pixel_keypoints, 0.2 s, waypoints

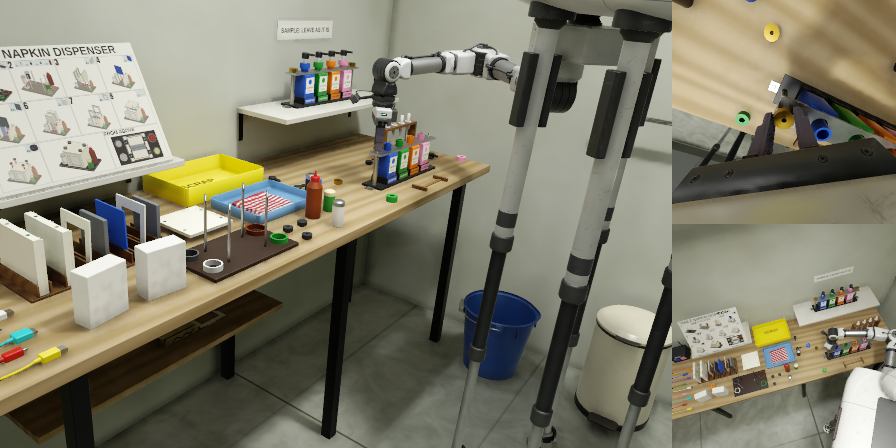R 127 -237 1804, -8 92 37, -2 -38 93, 27. Base. Camera 581, 8 -92 -38

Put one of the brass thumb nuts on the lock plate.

R545325501541385507540382494 B500500500
